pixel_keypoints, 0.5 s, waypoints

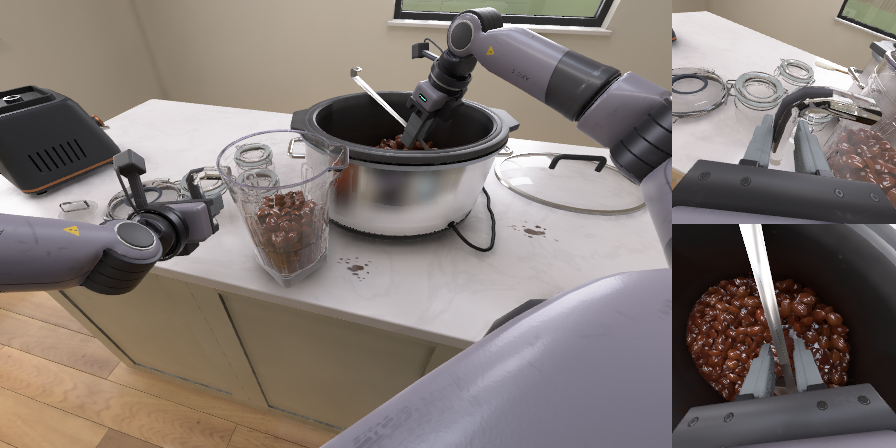R 163 -181 626, -22 51 83, 78 -42 47, 27. L -220 -36 506, 2 -33 94, 100 -7 -4, 29. Camera 441, 0 -74 -67

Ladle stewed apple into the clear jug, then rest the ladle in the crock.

R606293500573371510579367490 L330503501376466502364468500
